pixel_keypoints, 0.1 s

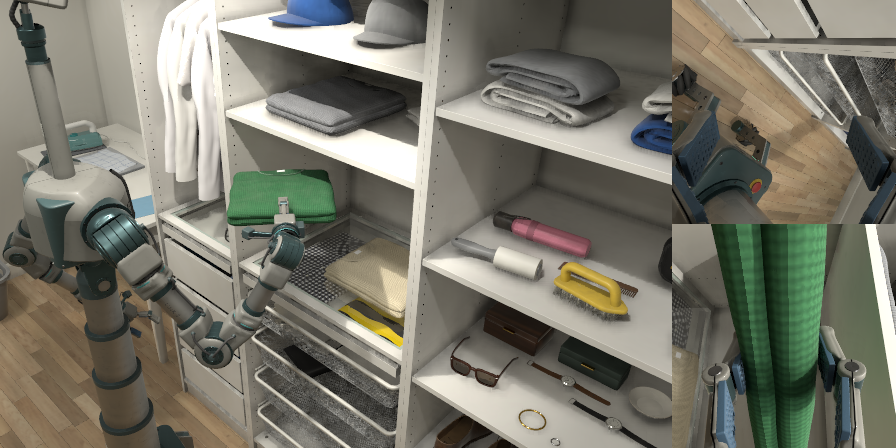R -138 -33 1630, -11 -46 88, 0 -89 -46, 48. L -675 379 2252, 66 55 51, 75 -54 -38, 96. Base. Camera 2133, 0 -87 -50

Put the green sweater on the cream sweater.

R455530523460511520460482522 L287630500 B500500500
